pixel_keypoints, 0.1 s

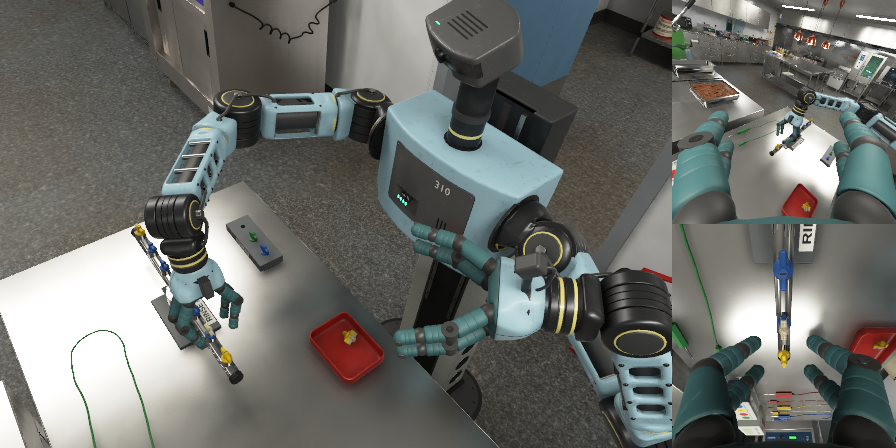R -215 176 875, 13 85 51, 79 -40 47, 46, tips 18 -31 131, 19 31 131, -19 31 131, -19 -31 131. L 90 73 570, -96 -8 27, 21 -83 52, 112, tips 19 66 131, 19 -66 131, -19 -66 131, -19 66 131. Base. Camera 1738, 6 -71 -70

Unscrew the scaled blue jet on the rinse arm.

R356566501357664500393634502t499500500i500500500m500500500r500500500 L691615500586522500570678500 B500500500
